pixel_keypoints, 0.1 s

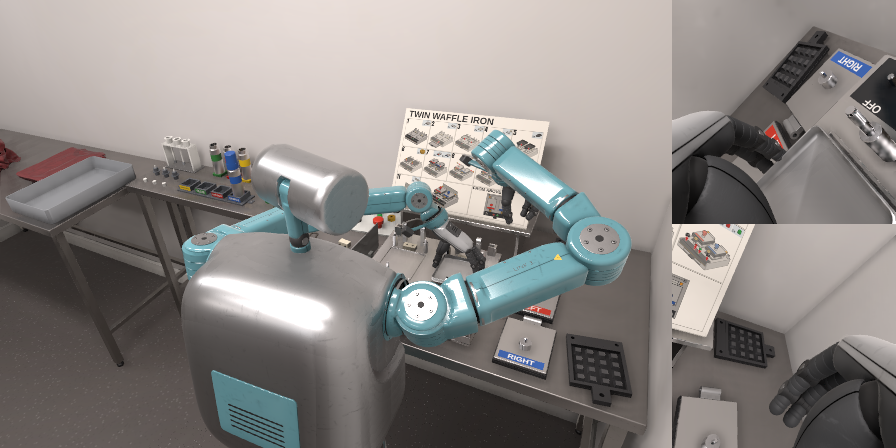R 426 -20 1107, 9 84 53, 91 -29 30, 31, tips 15 24 124, 21 70 125, 4 70 125. L 317 117 1241, 12 81 57, -87 -18 45, 96, tips 15 10 124, 24 -101 125, 6 -101 125. Base. Camera 909, -9 -84 -54

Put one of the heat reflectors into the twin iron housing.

R686417500670492499689481501t500499500i500500500m500500500 L620510501601559498638572503t500483503i499511502m500507501
